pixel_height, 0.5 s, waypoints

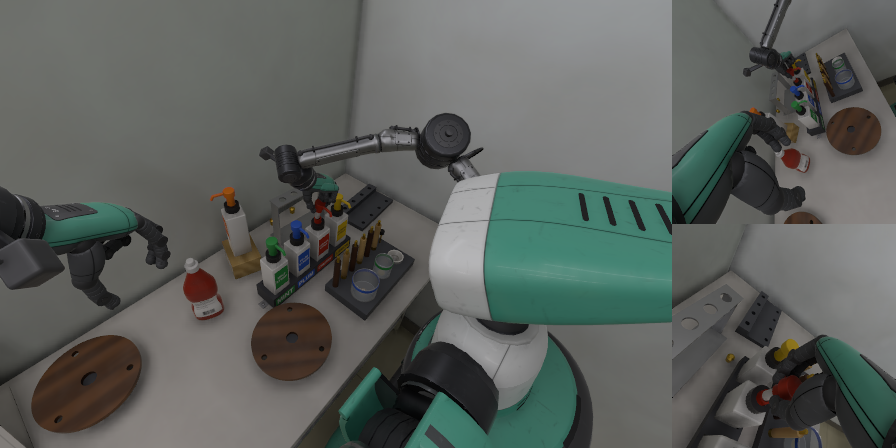R -13 559 655, 3 100 2, 67 -4 74, 15, tips 16 31 123, 24 59 125, 6 63 125, -10 43 57, -22 42 52. L -234 336 237, 0 100 0, -37 0 -93, 53, tips 16 -13 125, 24 -81 126, 7 -81 126, -10 -40 66, -21 -39 60. Base. Camera 800, 5 69 72, 100 -7 0

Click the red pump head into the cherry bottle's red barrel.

R317199264500500500485t499503500i500500500m500497499r500499502l500499502 L133276463500500500501t500500500i500499500m500500500r500500500l499500499 B500500500
